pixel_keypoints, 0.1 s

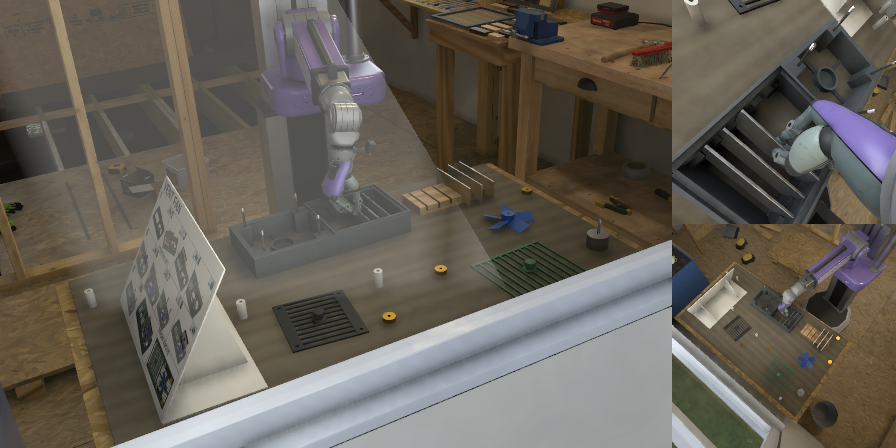R 45 -36 1755, 48 66 58, -71 68 -18, 0, tips 16 40 122, 24 54 121, 8 52 123, -8 28 64, -17 31 57. Base. Camera 870, -7 -88 -48

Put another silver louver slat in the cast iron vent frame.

R495428502521475502516483502t501522489i499494498m497486492r500500498l500500501 B500500500
